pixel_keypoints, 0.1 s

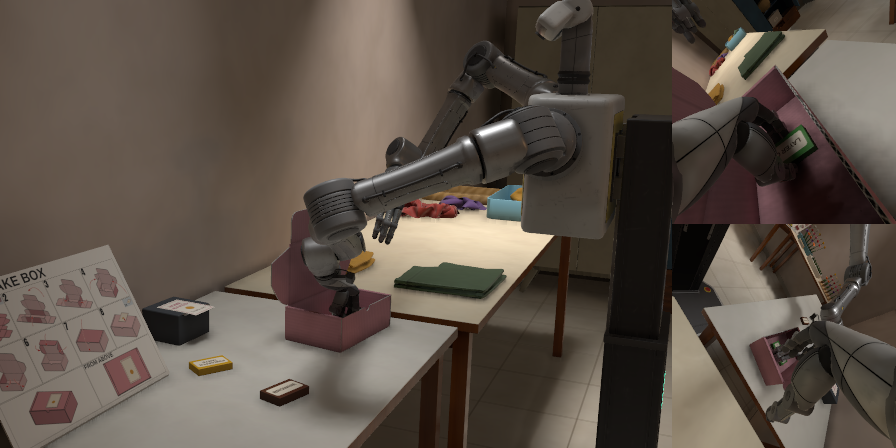R 131 25 2149, -30 93 21, -5 20 -98, 90, tips 10 -2 134, 25 105 136, 7 104 135, -12 105 132. L 16 250 1982, -8 97 22, -53 15 -84, 40, tips 14 -23 134, 25 -79 135, 6 -79 135, -11 -78 132. Base. Camera 1429, 2 -98 -19

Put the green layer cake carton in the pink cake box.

R562450500548506502548521498t500500500i500500500m500500500r500499500 L510581500500655502511646499t500500500i500499500m500500500r500500500 B500500500
